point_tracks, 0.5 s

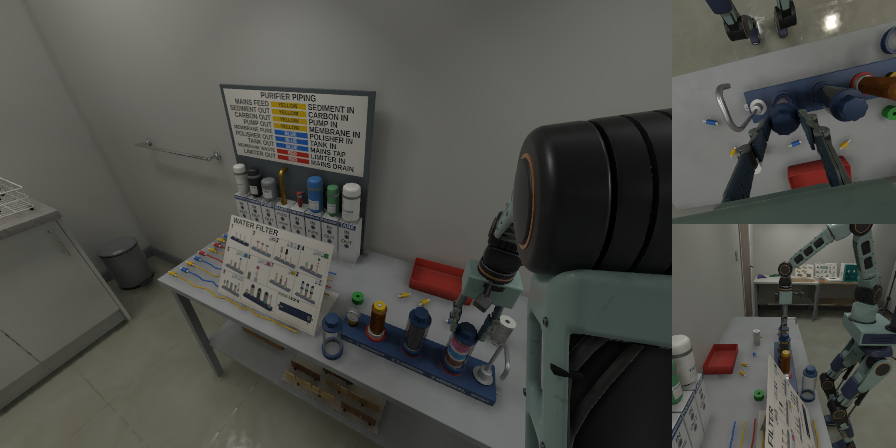R 322 250 606, 0 84 55, -92 -21 33, 52. Base. Camera 740, 0 -84 -55
0: (483.9, 292.4, 0.540)
1: (484.3, 331.6, 0.594)
2: (452.0, 321.2, 0.618)
base: (0.000, 0.000, 0.000)

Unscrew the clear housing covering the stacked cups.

0: (483.6, 292.2, 0.540)
1: (477.8, 329.6, 0.598)
2: (457.7, 322.7, 0.614)
